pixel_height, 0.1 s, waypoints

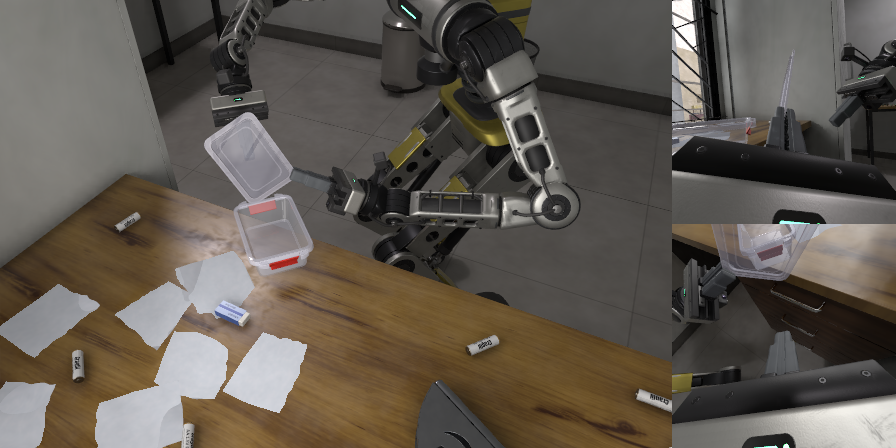R -193 611 899, 20 64 -74, -96 0 -26, 0. L -89 590 796, -90 -43 -4, -17 27 95, 2. Camera 1007, -2 67 74, 100 3 0

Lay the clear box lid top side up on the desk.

R248153397 L296174418499500500498
